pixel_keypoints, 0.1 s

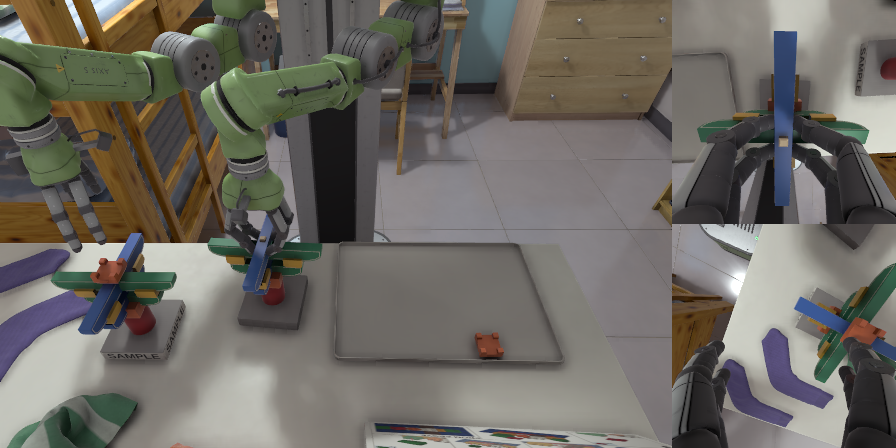R -433 -18 707, 3 73 69, 44 61 -66, 126, tips 18 -74 147, 18 74 147, -18 74 147, -18 -74 147. L -127 30 714, 2 75 66, -99 -6 9, 12, tips 18 13 145, 18 -15 146, -18 -15 145, -18 14 145. Base. Camera 688, -3 -73 -69

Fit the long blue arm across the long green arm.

R216397500i500500500m500500500 L416441500422523499433525501t500470482i500545469m500543471r500458471 B500500500
